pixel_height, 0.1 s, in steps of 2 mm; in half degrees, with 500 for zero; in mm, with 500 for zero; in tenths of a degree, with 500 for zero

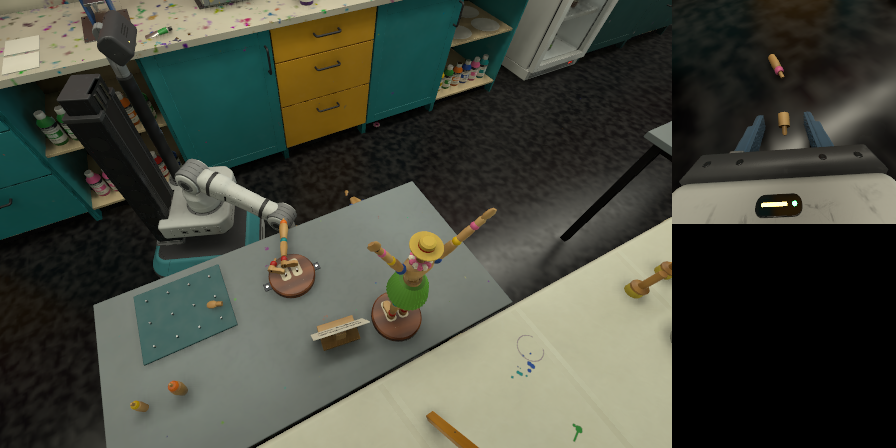R -204 1640 990, 2 65 76, 100 1 -4, 56. Base. Camera 1662, 1 82 57, 100 -1 0

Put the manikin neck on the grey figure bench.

R296246010500500500500
